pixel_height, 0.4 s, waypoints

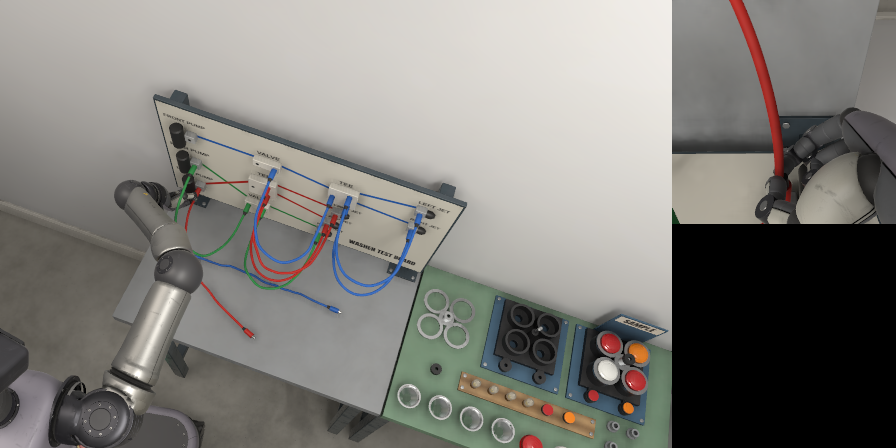R -205 1332 703, 88 25 41, -33 93 16, 0, tips 15 32 90, 15 47 92, 6 38 53, -8 37 47. Base. Camera 1443, 10 89 44, 99 -11 0

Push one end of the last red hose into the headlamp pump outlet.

R196197112500501500500t501514492i503486491m500500500r500500500 B500500500
